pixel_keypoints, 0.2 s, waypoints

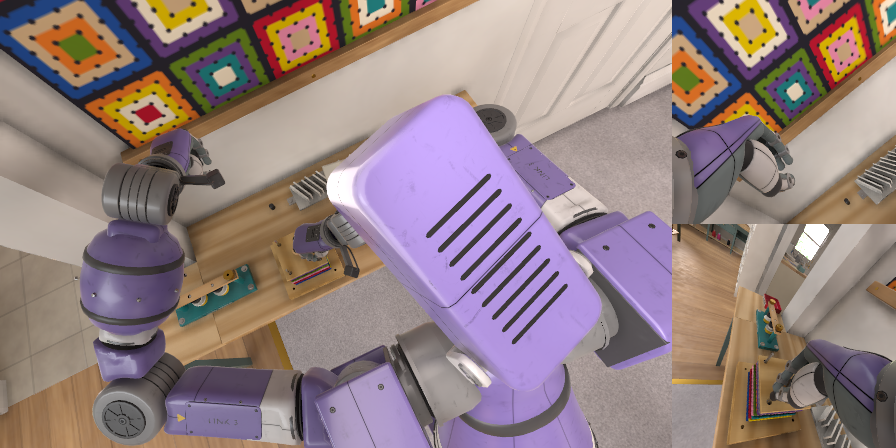R -43 70 819, 13 33 93, -98 -7 17, 0, tips 16 46 124, 25 55 126, 6 50 125, -10 43 57. L -241 -102 643, 9 18 98, 34 92 -20, 11, tips 14 -34 124, 23 -60 125, 7 -60 125, -10 -40 66. Base. Camera 926, -16 -33 -93

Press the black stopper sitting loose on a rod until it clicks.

R470523516486545513478544514t501511496i497490496m500494497r500500499 L331374502369424503366405501t500500500i500500500m500501500r500499499 B500500500
